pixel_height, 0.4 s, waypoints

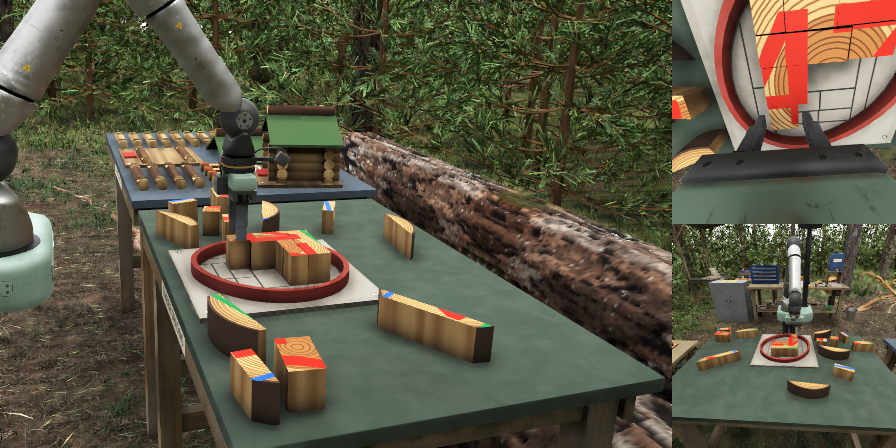R -179 411 1355, -1 100 0, 35 0 -94, 52. Base. Camera 497, 1 28 96, 100 -4 0

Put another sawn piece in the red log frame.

R241227104500501500539
